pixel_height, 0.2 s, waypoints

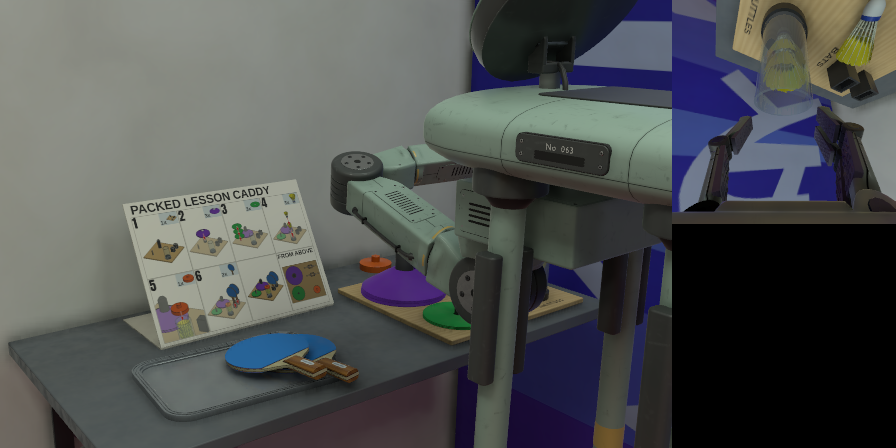R 442 441 1715, 29 71 64, -91 1 41, 79. Base. Camera 643, 0 26 97, 100 0 0

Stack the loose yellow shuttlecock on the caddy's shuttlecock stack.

R533210219499499500500 B500500500
